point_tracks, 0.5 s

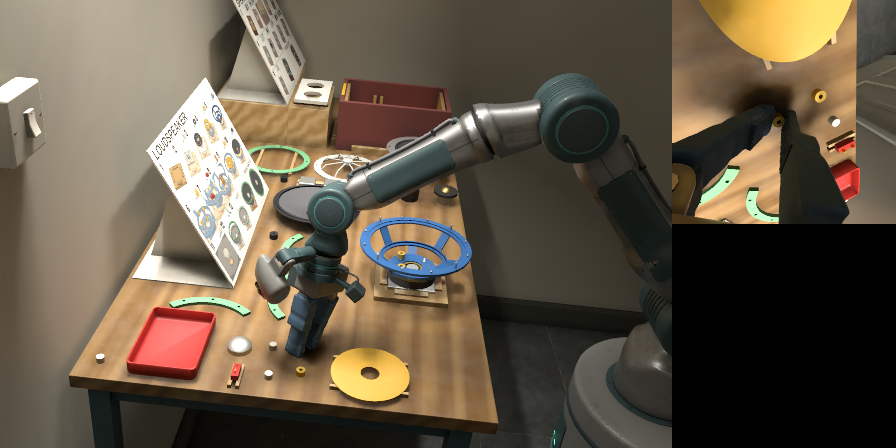R -65 205 1169, -26 93 27, -60 7 -80, 13. Base. Camera 762, 8 -87 -49
0: (313.8, 280.7, 1.136)
1: (302.4, 344.1, 1.182)
2: (289.4, 348.2, 1.155)
base: (0.000, 0.000, 0.000)

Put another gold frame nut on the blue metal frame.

0: (314.7, 269.9, 1.127)
1: (302.7, 334.5, 1.171)
2: (291.3, 338.0, 1.148)
